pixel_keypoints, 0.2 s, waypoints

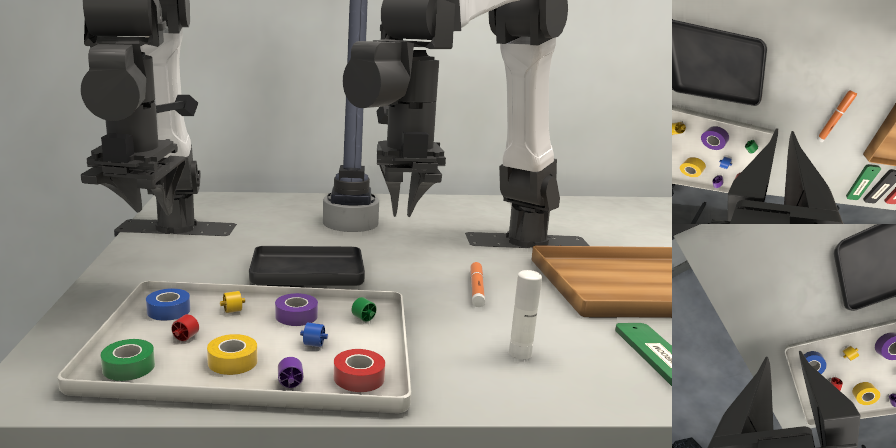R -237 -25 822, -4 92 38, 99 9 -11, 38. L 88 -22 842, -2 96 29, 100 2 2, 16. Camera 1152, 2 -95 -31

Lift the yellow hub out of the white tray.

R330348478317480487353492468 L580336502576474489549468485
